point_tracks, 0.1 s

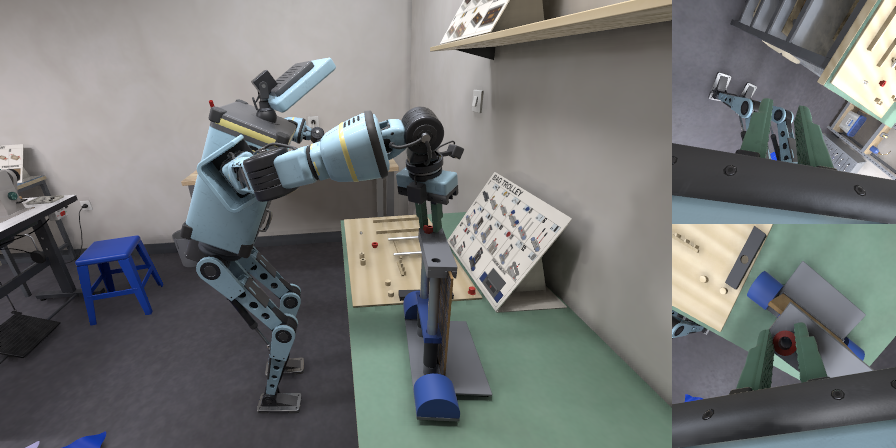R 202 -1 740, 22 82 53, 70 24 -67, 22. L -41 -257 1750, 26 95 -17, 26 -24 -93, 23. Base. Camera 1403, -7 -91 -40
0: (424.4, 172.5, 0.677)
1: (420.8, 220.3, 0.754)
2: (438.2, 225.1, 0.726)
10: (320.7, 150.4, 1.771)
11: (327.9, 170.4, 1.730)
12: (325.8, 173.7, 1.770)
base: (0.000, 0.000, 0.000)

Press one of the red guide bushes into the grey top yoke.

0: (419.3, 177.7, 0.666)
1: (424.7, 222.2, 0.745)
2: (432.9, 224.6, 0.732)
10: (320.8, 150.3, 1.771)
11: (327.9, 170.3, 1.729)
12: (325.8, 173.6, 1.770)
